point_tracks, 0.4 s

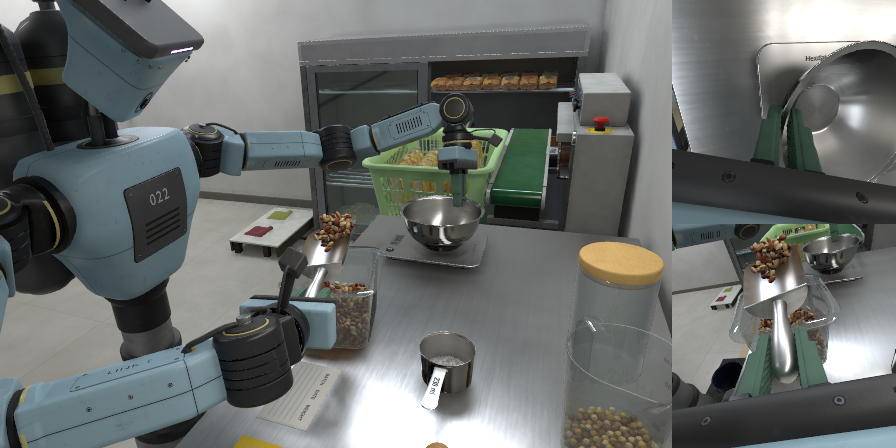R -31 101 680, 24 -16 96, 97 1 -24, 22. L 285 -52 1124, 4 100 3, -62 5 -78, 8. Camera 498, -7 -92 -38
0: (283.1, 326.6, 0.565)
1: (298.2, 294.7, 0.685)
2: (327.0, 296.1, 0.675)
10: (456.9, 148.0, 1.120)
11: (456.0, 200.5, 1.113)
12: (461.2, 200.3, 1.135)

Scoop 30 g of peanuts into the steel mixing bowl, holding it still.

0: (283.6, 343.8, 0.570)
1: (305.4, 298.9, 0.684)
2: (319.1, 299.7, 0.679)
10: (456.8, 148.1, 1.120)
11: (456.0, 200.5, 1.113)
12: (461.2, 200.3, 1.135)
